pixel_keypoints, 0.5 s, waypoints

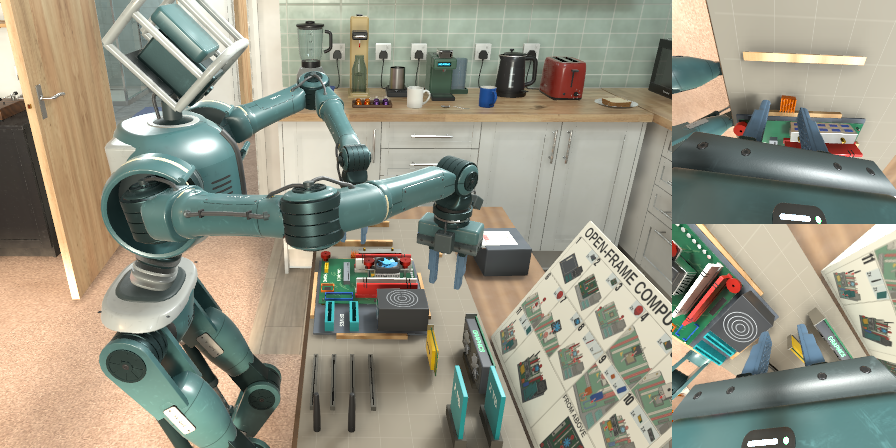R 209 104 1045, 0 90 43, 88 20 -42, 37. L 44 34 1376, 0 90 43, 98 9 -18, 39. Base. Camera 683, 0 -91 -42

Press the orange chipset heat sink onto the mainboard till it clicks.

R646536411623625406655628424 L519466503531533505507532501
